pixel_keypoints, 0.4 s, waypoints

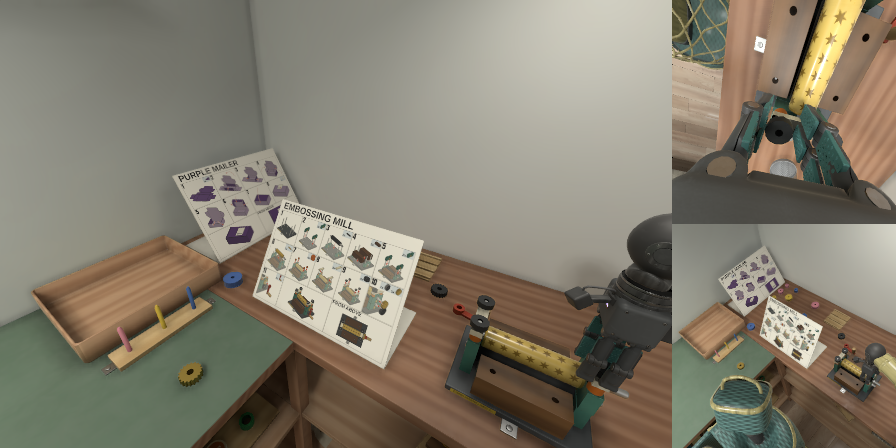R 437 233 485, -1 88 47, 55 -39 74, 38. Base. Camera 598, 0 -88 -47

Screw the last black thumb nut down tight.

R806637472772738474767698476 B500500500
